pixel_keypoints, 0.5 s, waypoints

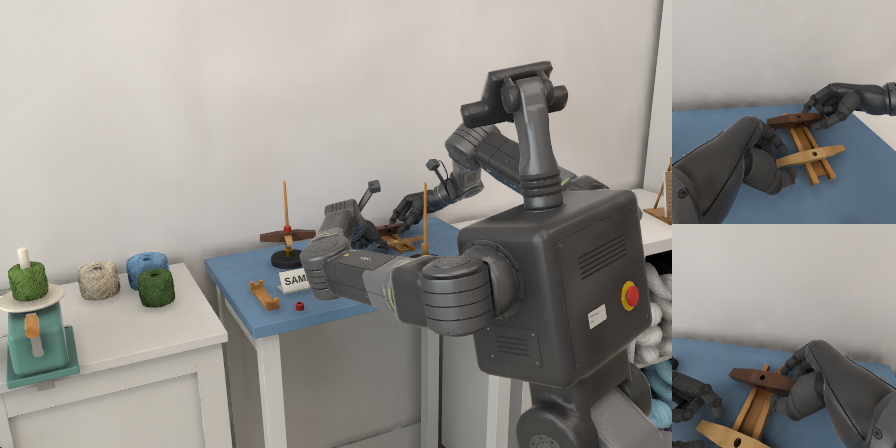R 163 6 1847, -62 79 -2, -40 -29 87, 20, tips 15 22 125, 16 71 125, 6 43 75, -10 40 66, -22 39 59. L 115 50 1749, 67 56 49, 40 28 -87, 13, tips 15 -27 124, 15 -66 125, 7 -43 74, -10 -40 66, -21 -39 59. Base. Camera 638, -4 -95 -32

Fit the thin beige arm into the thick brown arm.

R586450500561505503556501497t500509500i500490500m500500500r500500500l500500500 L514489500547531503543527498t500493500i501510500m500500500r500500500l500500500 B500500500
